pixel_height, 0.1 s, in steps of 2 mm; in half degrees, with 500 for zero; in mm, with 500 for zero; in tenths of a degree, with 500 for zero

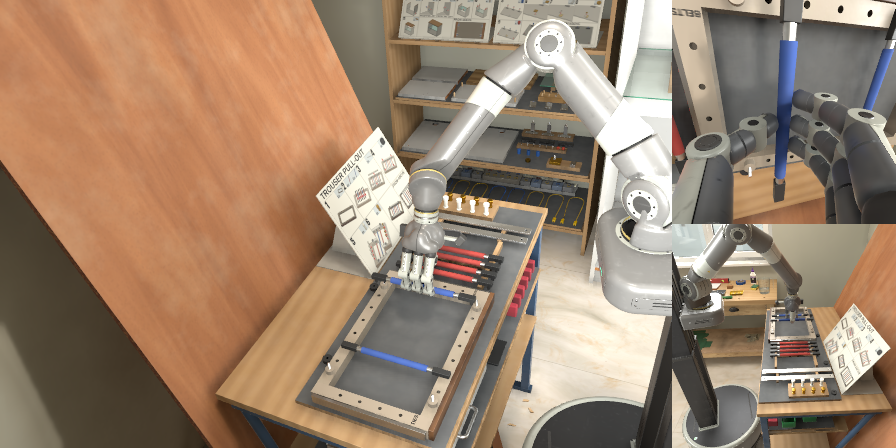R 87 1074 1222, -12 97 -22, -44 -25 -86, 11, tips 0 -18 175, 30 16 178, 0 16 178, -30 16 178. Base. Camera 2060, -7 58 81, 99 12 0

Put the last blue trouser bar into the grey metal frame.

R417294488500500501489t500511495i500495498m500493497r500493498 B500500500
